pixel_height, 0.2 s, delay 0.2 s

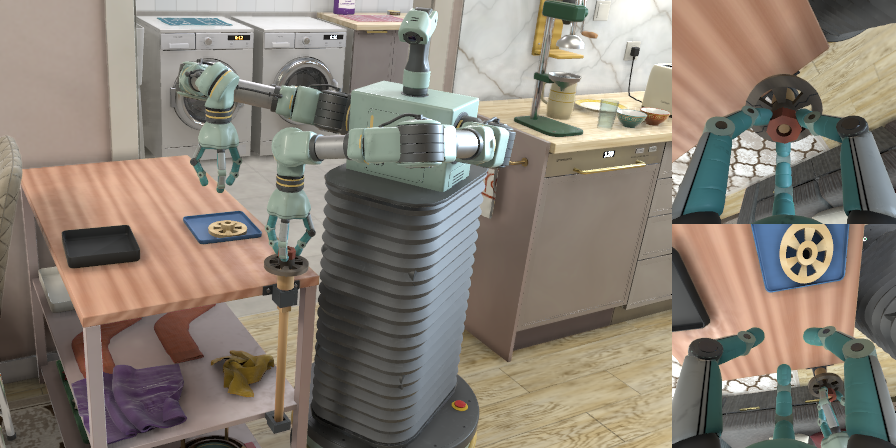R -240 606 1700, 0 100 -1, 97 0 -23, 50, tips 0 -33 147, 28 17 146, -28 17 146. L -62 696 1525, 0 100 0, 92 0 38, 29, tips 0 22 145, 20 -12 146, -19 -12 145. Base. Camera 784, 3 38 93, 100 -7 0

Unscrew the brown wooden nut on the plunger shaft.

R217181178500500500501t500500500i500500501m500500501 L286250090499387500485t500474486i468519477m531519477 B500500500
